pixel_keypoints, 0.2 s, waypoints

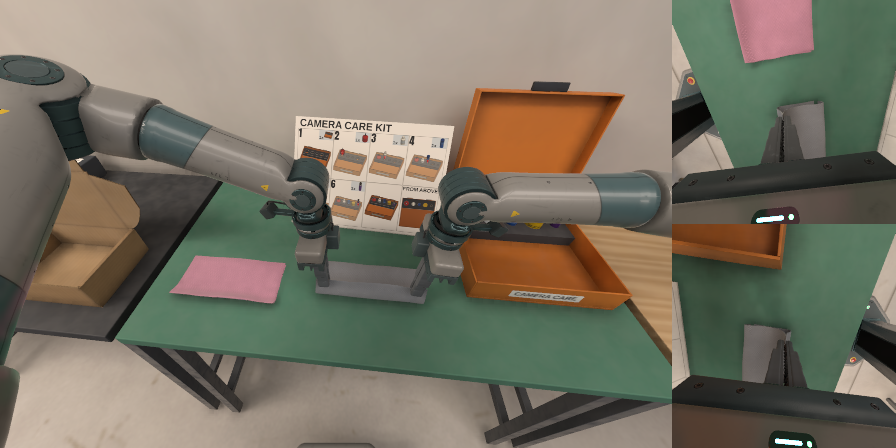R 178 142 590, -8 71 70, -12 69 -72, 3. L -27 126 608, 8 73 68, 12 -69 72, 3. Base. Head 0 44. Camera 561, 0 -72 -69

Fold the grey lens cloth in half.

R597572499578611502579630494 L478556499487597502484615494 E499499
